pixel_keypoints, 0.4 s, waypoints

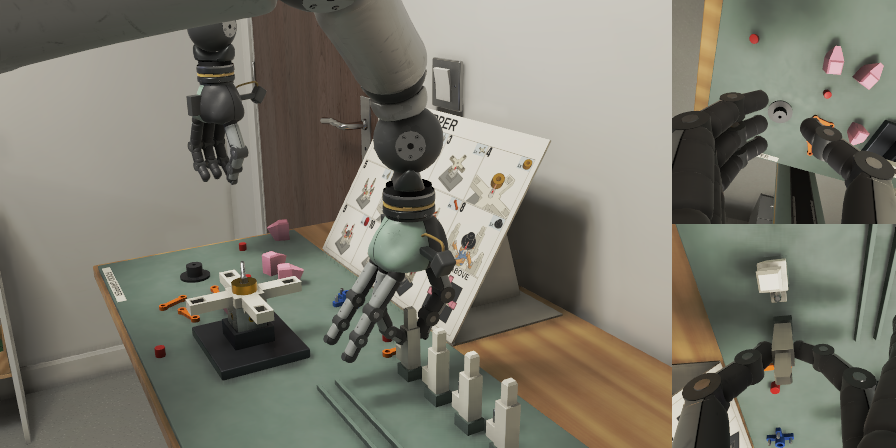R 89 127 880, 4 95 32, -91 17 -38, 11, tips 0 -16 144, 23 91 138, 0 13 145, -23 93 137. L -186 -88 1216, 3 94 33, 66 23 -72, 28, tips 0 24 145, 23 -22 146, 0 -22 146, -23 -21 146. Base. Camera 479, -4 -95 -32

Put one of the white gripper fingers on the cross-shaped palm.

R573497494580636492565641497t500524488i500493504m500466480r500497503 L383312501397425499380416502t500500500i500500500m500500500r500500500 B500500500
